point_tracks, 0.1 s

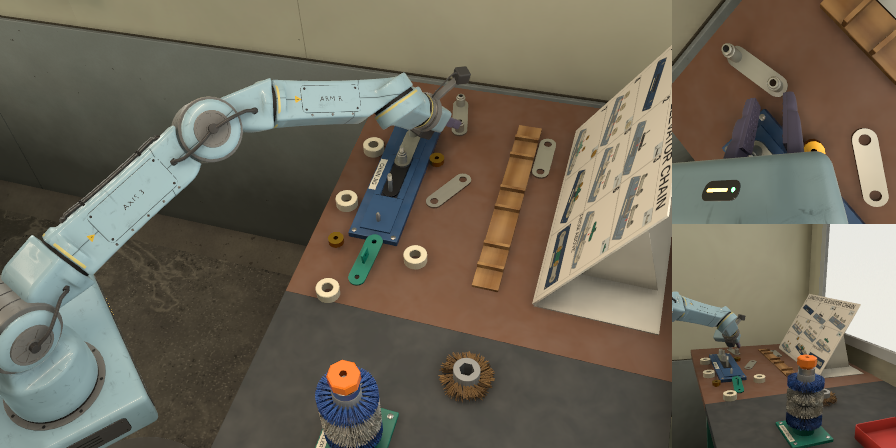R 221 -193 1475, 64 9 76, 60 56 -57, 28. Base. Camera 1056, -10 -65 -75
0: (416.2, 108.5, 1.383)
1: (443.0, 115.0, 1.489)
2: (460.5, 127.2, 1.461)
base: (0.000, 0.000, 0.000)

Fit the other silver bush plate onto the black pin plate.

0: (419.3, 110.4, 1.393)
1: (445.7, 116.7, 1.498)
2: (463.1, 128.9, 1.471)
